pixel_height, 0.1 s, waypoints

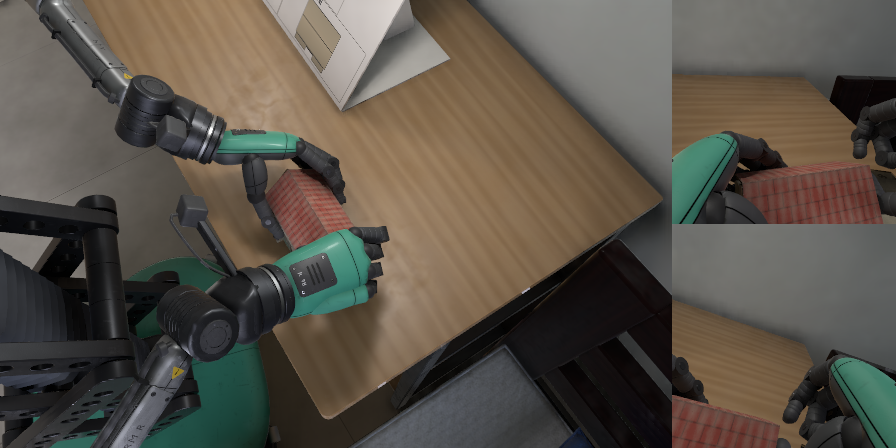R 3 600 240, 27 88 40, 89 -39 24, 5, tips 18 33 106, 18 62 108, 7 43 73, -10 40 65, -21 40 57. L -55 615 301, 42 68 -60, -86 9 -50, 71, tips 15 -4 125, 21 -91 125, 4 -90 125, -12 -86 122, -27 -90 109. Base. Camera 659, -3 91 42, 100 3 0

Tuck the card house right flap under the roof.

R359251066503492501499t501500501i500500501m500500500r500500501l500500501 L306212040501499500486t498487500i499509500m500503500r500502500l499500500 B500500500
